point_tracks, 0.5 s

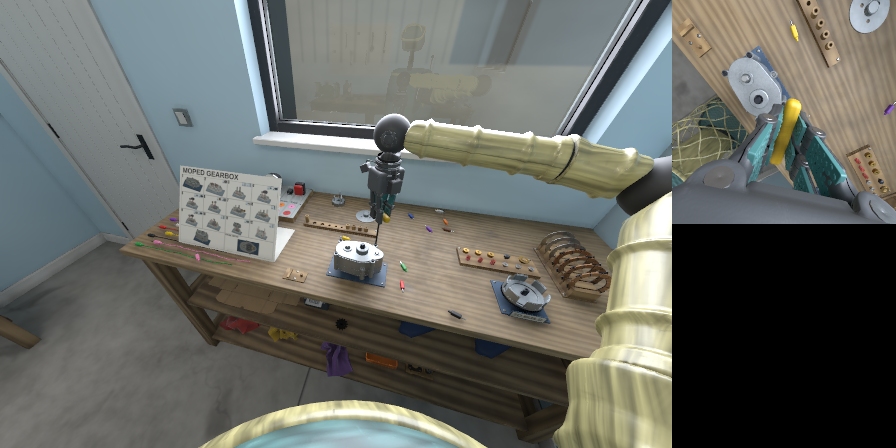R 132 -30 669, 0 78 62, 89 -28 35, 14. Base. Camera 617, 0 -78 -62
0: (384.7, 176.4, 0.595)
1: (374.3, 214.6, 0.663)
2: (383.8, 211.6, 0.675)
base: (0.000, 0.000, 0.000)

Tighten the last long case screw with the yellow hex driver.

0: (384.6, 178.8, 0.598)
1: (376.4, 216.0, 0.669)
2: (381.5, 213.9, 0.677)
